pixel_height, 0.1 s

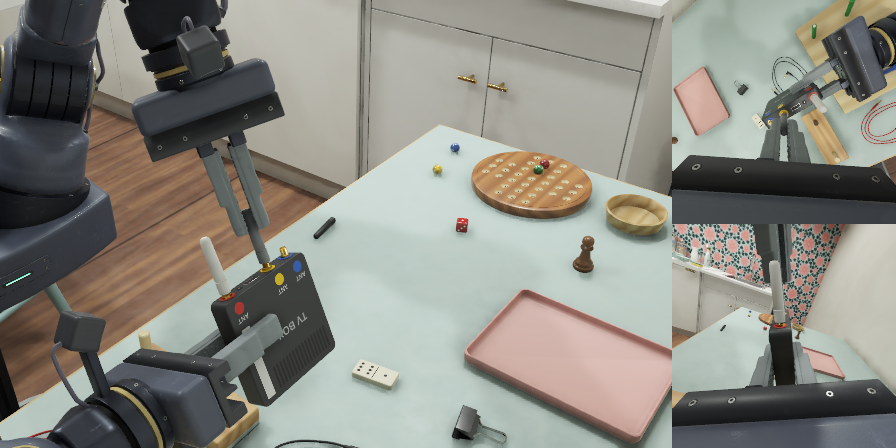R -70 436 495, 60 2 80, 74 -40 -55, 20. L -75 355 546, 30 92 -26, -93 22 -29, 8. Camera 606, 0 55 83, 100 0 0

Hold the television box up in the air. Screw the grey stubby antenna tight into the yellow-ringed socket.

R255329170500500500480 L247215252515548486492
